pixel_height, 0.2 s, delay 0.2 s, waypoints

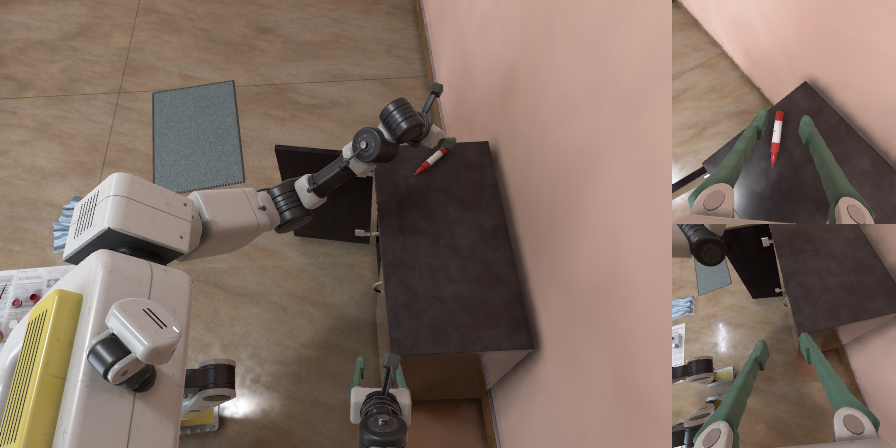R 45 1020 242, 2 77 64, 100 0 -4, 50. L 227 1055 833, 47 77 43, 68 0 -74, 50. Camera 1391, -3 88 48, 100 4 0

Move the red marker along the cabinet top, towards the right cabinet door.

R377367369500501500500 L438139315500500501500
